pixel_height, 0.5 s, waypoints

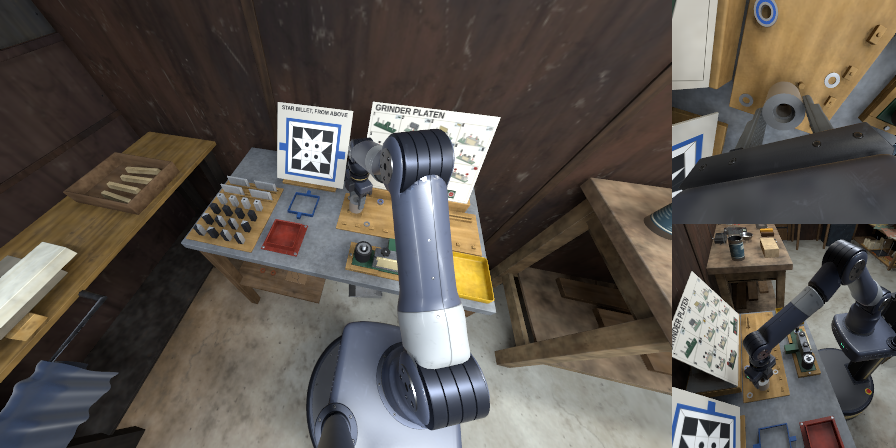R 79 640 573, 0 100 -1, 45 -1 -89, 54. Base. Camera 703, 0 81 59, 100 0 0

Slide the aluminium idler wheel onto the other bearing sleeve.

R370203109500500500493 B500500500
